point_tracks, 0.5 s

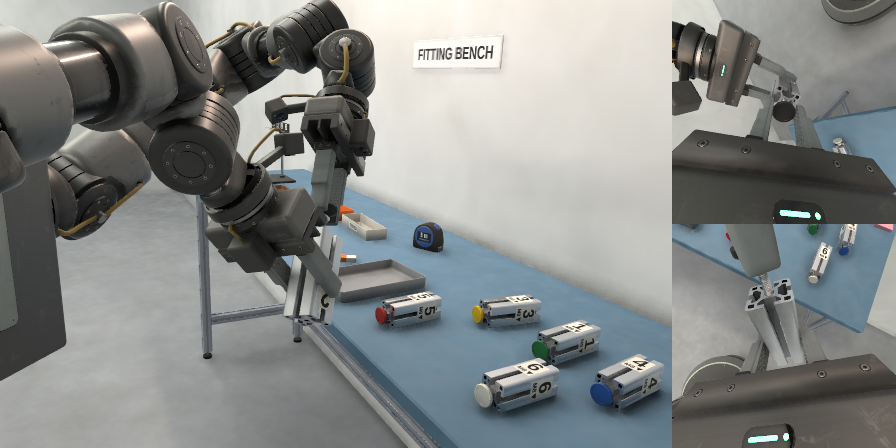R -26 68 621, 47 68 57, 83 -12 -54, 40. L -13 -19 661, -14 90 -41, 31 43 85, 29. Camera 419, 2 -97 -26
0: (250.5, 209.0, 0.553)
1: (289.7, 286.2, 0.637)
2: (333.7, 282.7, 0.605)
10: (337.9, 121.8, 0.709)
11: (330.6, 216.3, 0.681)
12: (316.9, 197.3, 0.640)

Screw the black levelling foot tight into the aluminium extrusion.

0: (250.2, 208.8, 0.553)
1: (293.0, 285.7, 0.634)
2: (329.6, 282.8, 0.607)
10: (337.9, 122.5, 0.710)
11: (341.5, 213.4, 0.669)
12: (305.8, 201.8, 0.654)
